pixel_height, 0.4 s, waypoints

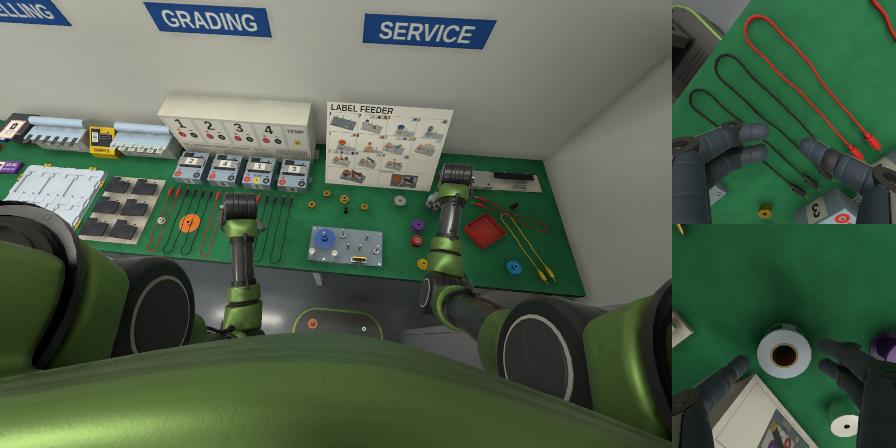R 381 804 480, 0 100 0, -54 1 -84, 71, tips 0 -45 144, 12 43 145, -12 43 146. L -280 771 361, 1 100 1, -57 0 82, 28, tips 0 23 129, 12 -22 130, -12 -22 131. Base. Camera 843, 0 91 42, 100 0 0

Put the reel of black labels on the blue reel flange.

R434200018499500500499t500500500i500499501m500500500 L254222072500500500501t500500500i500500500m500500500 B500500500
